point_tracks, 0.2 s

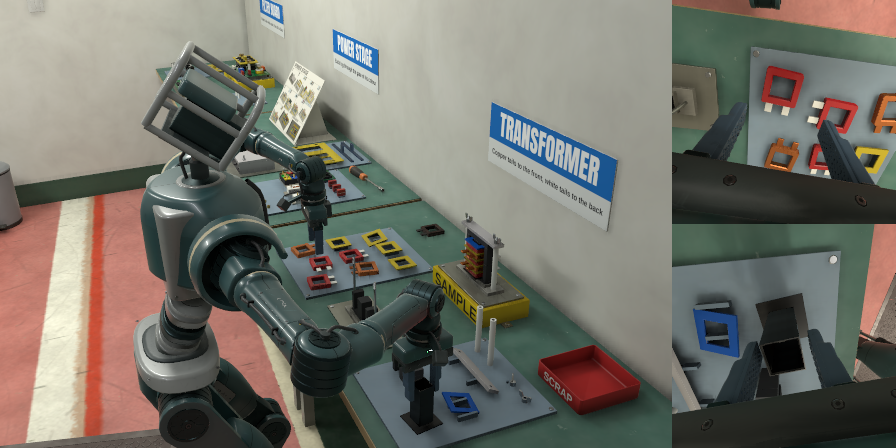R 169 324 1369, 4 90 43, -88 23 -41, 48. L -54 50 1854, 4 90 43, -24 -41 88, 73. Base. Camera 1776, -4 -90 -43
0: (421.9, 337.2, 1.318)
1: (435.2, 382.2, 1.383)
2: (406.5, 393.6, 1.356)
10: (312.3, 200.8, 1.802)
11: (311.2, 234.5, 1.895)
12: (318.8, 249.7, 1.813)
base: (0.000, 0.000, 0.000)

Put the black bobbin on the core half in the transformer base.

0: (421.8, 337.0, 1.318)
1: (435.0, 381.9, 1.383)
2: (406.4, 393.4, 1.355)
10: (312.3, 200.8, 1.802)
11: (311.1, 234.5, 1.895)
12: (318.8, 249.7, 1.813)
